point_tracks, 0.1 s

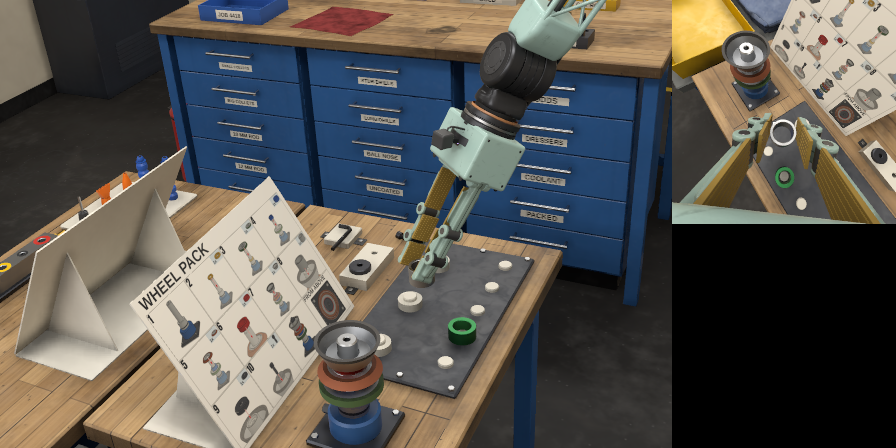R 135 58 1405, -40 86 31, -35 -46 82, 41. Camera 977, -9 -86 -50
0: (451.9, 193.8, 1.368)
1: (427.0, 268.1, 1.380)
2: (410.8, 249.6, 1.429)

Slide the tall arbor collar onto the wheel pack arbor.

0: (431.3, 197.0, 1.330)
1: (405.9, 272.4, 1.342)
2: (391.1, 257.8, 1.381)
